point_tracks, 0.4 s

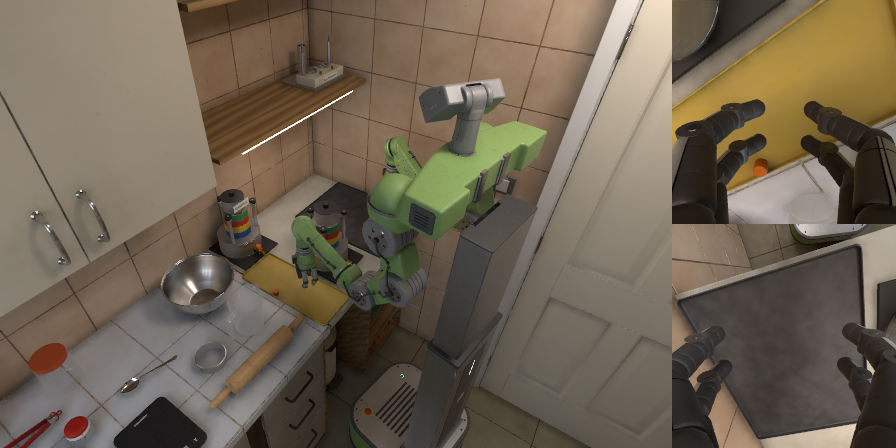R 233 -102 1751, 0 77 64, -76 42 -50, 105, tips 19 -61 146, 18 61 146, -18 61 147, -18 -61 147. L -111 208 1549, 0 77 64, 37 59 -71, 34, tips 18 25 146, 18 -25 146, -18 -25 147, -18 25 146. Base. Camera 1221, 0 -77 -63
0: (391.8, 175.4, 1.674)
1: (399.4, 193.6, 1.782)
2: (379.1, 204.9, 1.719)
3: (0.019, -0.061, 0.146)
4: (0.018, 0.061, 0.146)
5: (-0.018, 0.061, 0.147)
6: (-0.018, -0.061, 0.147)
10: (304.2, 255.1, 1.472)
11: (308.0, 282.9, 1.530)
12: (303.4, 273.1, 1.568)
13: (0.018, 0.025, 0.146)
14: (0.018, -0.025, 0.146)
15: (-0.018, -0.025, 0.147)
16: (-0.018, 0.025, 0.146)
base: (0.000, 0.000, 0.000)

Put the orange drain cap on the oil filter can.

0: (391.7, 175.4, 1.675)
1: (399.4, 193.6, 1.782)
2: (379.0, 205.0, 1.719)
3: (0.018, -0.061, 0.146)
4: (0.018, 0.061, 0.147)
6: (-0.018, -0.062, 0.147)
10: (279.3, 257.9, 1.484)
11: (286.7, 284.3, 1.546)
12: (277.2, 277.1, 1.574)
13: (0.019, 0.025, 0.146)
16: (-0.018, 0.024, 0.147)
